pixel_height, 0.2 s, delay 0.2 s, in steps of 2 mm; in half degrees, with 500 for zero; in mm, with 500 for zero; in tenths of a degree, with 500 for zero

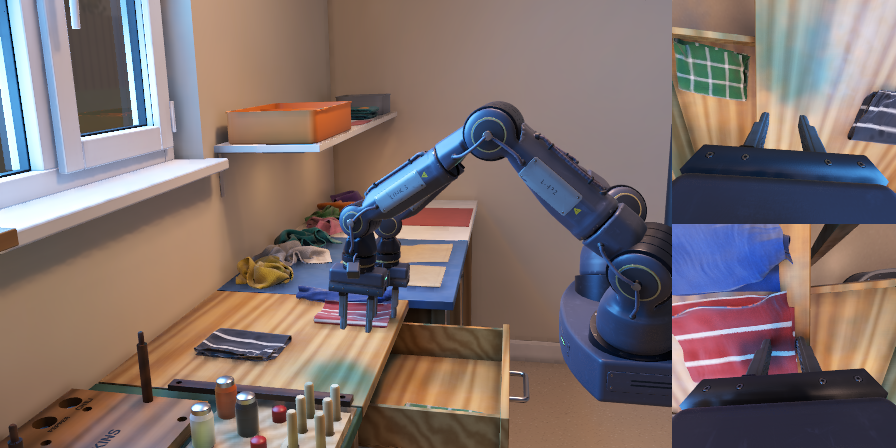R 95 574 1508, -5 100 1, 97 5 -25, 36. L 22 510 1274, -7 100 2, -97 -7 24, 42. Base. Camera 1353, -1 23 97, 100 4 0

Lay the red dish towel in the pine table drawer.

R383312388 L355323421500500500500 B500500500
